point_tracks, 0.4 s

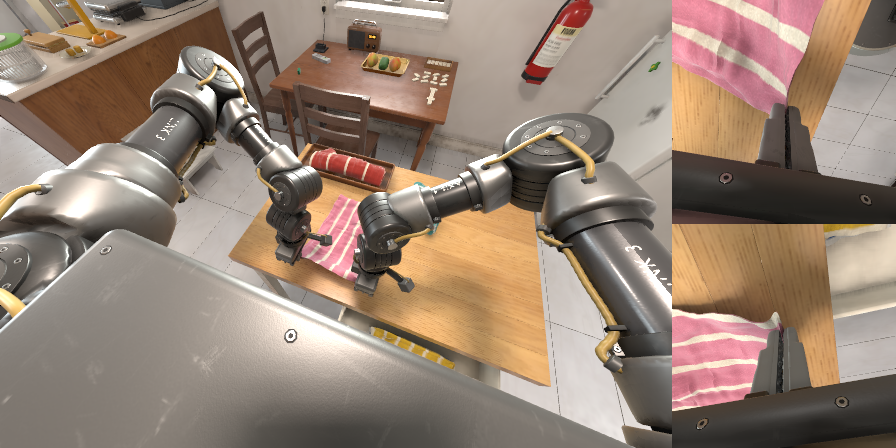R 84 161 620, 0 53 85, -37 79 -49, 2. L -114 94 662, -6 51 86, -37 79 -49, 2. Base. Camera 1524, 0 -54 -84
0: (371.1, 265.0, 0.518)
1: (366.5, 277.4, 0.625)
2: (364.1, 284.8, 0.614)
10: (292.2, 236.2, 0.559)
11: (294.6, 257.9, 0.657)
12: (298.0, 251.6, 0.668)
base: (0.000, 0.000, 0.000)

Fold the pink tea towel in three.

0: (366.5, 279.8, 0.531)
1: (362.0, 291.1, 0.636)
2: (359.7, 298.1, 0.625)
10: (289.2, 250.8, 0.572)
11: (291.5, 270.7, 0.668)
12: (294.6, 264.9, 0.678)
